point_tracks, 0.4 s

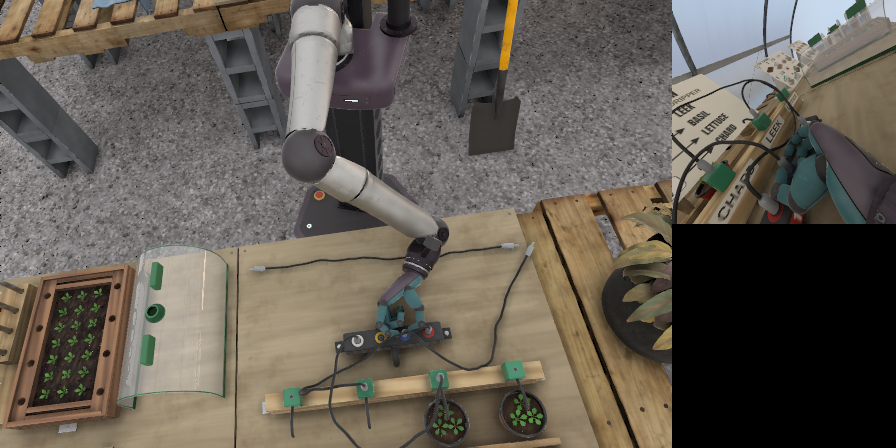R 144 235 899, 20 95 -24, -98 20 -2, 9, tips 18 30 107, 18 64 108, 6 44 74, -10 41 66, -21 39 59. Base. Camera 958, -11 -48 -87
0: (390.7, 279.4, 0.927)
1: (410.7, 334.5, 0.899)
2: (397.3, 337.3, 0.899)
3: (0.018, 0.030, 0.107)
4: (0.018, 0.064, 0.108)
5: (0.006, 0.044, 0.074)
6: (-0.010, 0.041, 0.066)
7: (-0.021, 0.039, 0.059)
base: (0.000, 0.000, 0.000)

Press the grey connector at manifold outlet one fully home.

0: (389.9, 269.7, 0.935)
1: (410.5, 323.9, 0.906)
2: (395.5, 327.1, 0.906)
3: (0.018, 0.027, 0.107)
4: (0.018, 0.066, 0.108)
6: (-0.010, 0.040, 0.065)
